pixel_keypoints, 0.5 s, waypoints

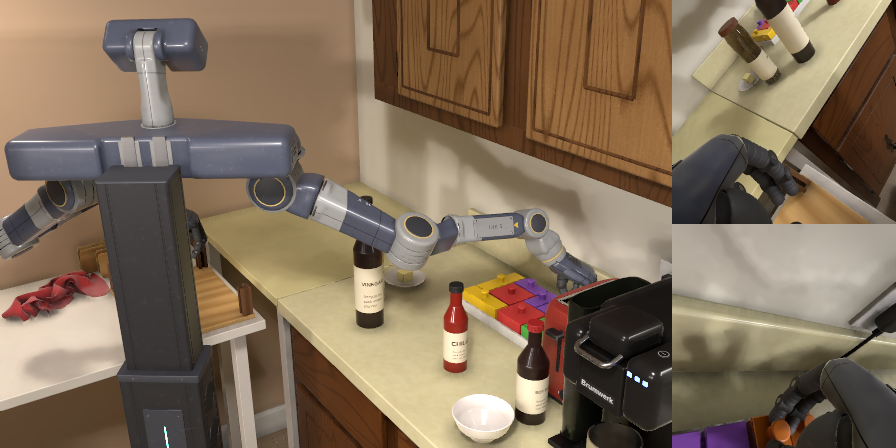R 546 181 1819, 6 90 43, 98 2 -17, 10, tips 14 35 124, 23 61 125, 6 59 125, -10 43 56, -22 42 51. L -372 70 1986, 4 92 39, -100 6 -3, 22, tips 15 -29 124, 24 -65 126, 6 -65 125, -10 -40 66, -21 -39 60. Base. Camera 971, -5 -92 -39

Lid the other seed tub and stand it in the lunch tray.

R740552502731620501741621502t501508497i500496499m500498499r500500500l500500500 L345474500t500500500m500500500r500500500l500500500 B500500500
